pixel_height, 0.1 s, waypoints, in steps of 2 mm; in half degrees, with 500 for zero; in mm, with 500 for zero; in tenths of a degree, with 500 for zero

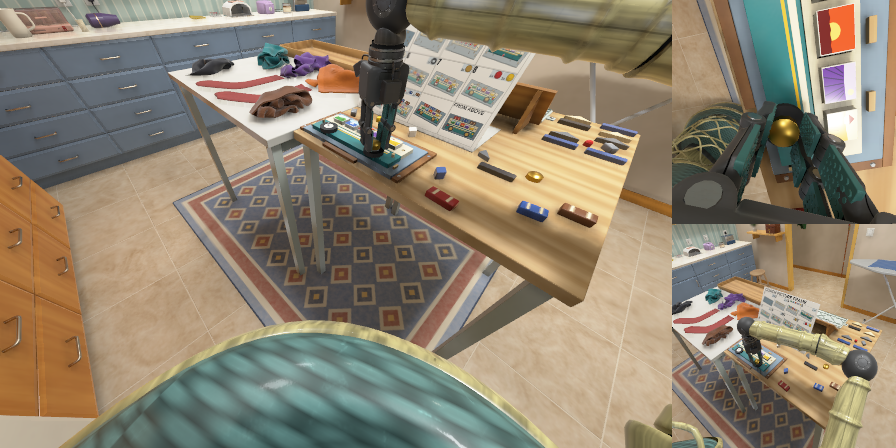R 92 256 500, 0 100 0, 96 0 26, 28. Base. Camera 1135, 0 74 67, 100 0 0

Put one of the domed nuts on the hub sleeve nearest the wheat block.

R374138439500500500472 B500500500
